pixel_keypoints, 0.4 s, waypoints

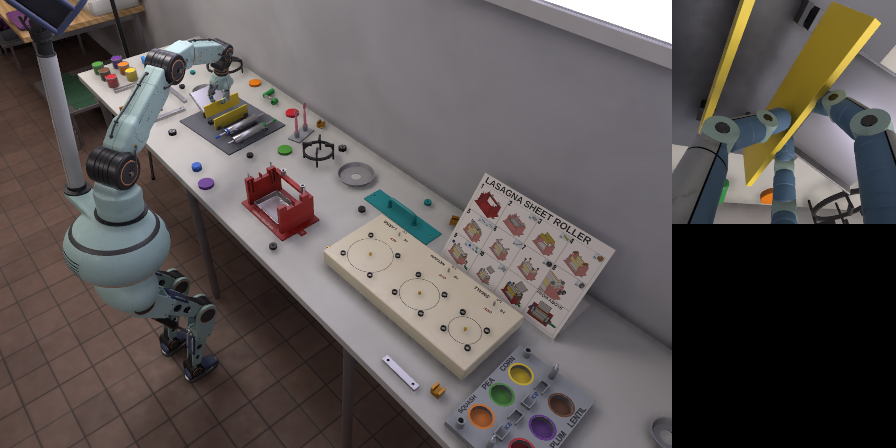R -481 -519 2221, -15 58 80, -67 -65 35, 23, tips 0 -3 144, 24 14 151, -24 14 151. Base. Camera 1250, 0 -72 -69

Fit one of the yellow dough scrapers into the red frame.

R387268458390308461388301460t500507496i497494499m503494499 B500500500
